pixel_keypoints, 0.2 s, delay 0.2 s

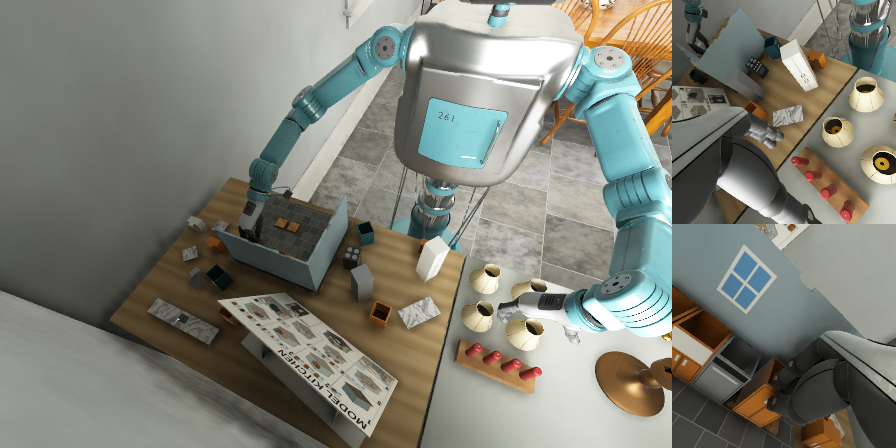R -262 46 976, -3 68 74, -51 62 -59, 0, tips 15 39 124, 24 51 126, 6 53 125. L 411 207 610, 35 68 65, 75 22 -63, 96, tips 15 12 123, 21 -106 124, 4 -106 125. Base. Camera 917, -6 -56 -82

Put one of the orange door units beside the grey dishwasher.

R412488498422523498418529498t502513496i498493497m500494497 L706604500 B500500500
